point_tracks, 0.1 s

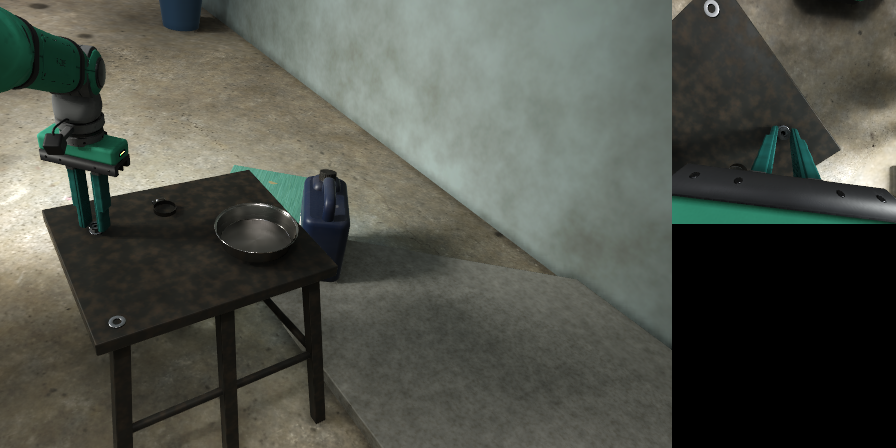R -423 -5 950, -14 80 58, -97 -23 7, 23. Camera 1054, 15 -80 -58
0: (85.3, 160.4, 0.880)
1: (105.1, 222.7, 0.948)
2: (82.3, 217.1, 0.951)

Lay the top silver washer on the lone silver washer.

0: (85.1, 158.8, 0.879)
1: (104.1, 221.2, 0.946)
2: (82.9, 216.0, 0.949)
